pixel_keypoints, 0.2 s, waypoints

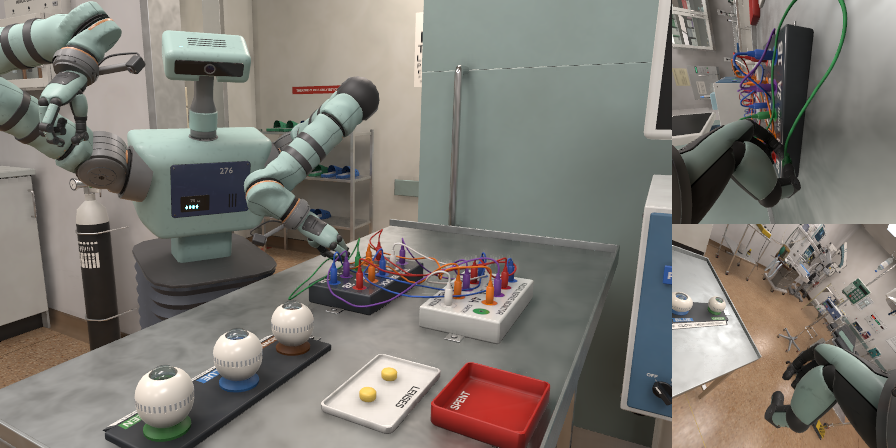R -398 -114 780, 0 98 22, -21 21 -95, 10, tips 14 23 90, 15 56 92, 5 36 62. L 6 72 1066, 41 62 67, -79 -13 60, 1, tips 15 -28 91, 16 -47 92, 6 -37 54. Base. Camera 1194, 0 -98 -21

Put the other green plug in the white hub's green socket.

R224259500242383503226387497t500500500i500500500m500500500 L491464481508531474514533478t503481488i504517487m500500499 B500500500
